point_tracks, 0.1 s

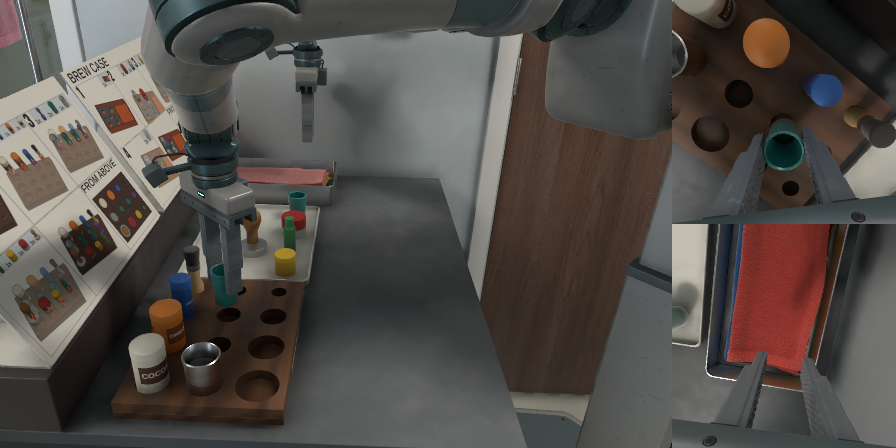R -68 -221 1364, -2 89 45, 3 -45 89, 39. L -173 85 864, -1 89 46, -69 -34 64, 40. Base. Camera 571, 1 -89 -46
0: (306.9, 83.8, 1.310)
1: (306.3, 136.8, 1.338)
2: (308.0, 129.4, 1.390)
10: (217.0, 208.4, 0.809)
11: (213.1, 270.4, 0.883)
12: (234.7, 285.9, 0.845)
base: (0.000, 0.000, 0.000)

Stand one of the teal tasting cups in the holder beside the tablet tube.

0: (307.0, 83.7, 1.310)
1: (306.5, 136.6, 1.338)
2: (308.1, 129.3, 1.390)
10: (218.1, 216.2, 0.814)
11: (214.6, 277.7, 0.887)
12: (234.7, 292.5, 0.851)
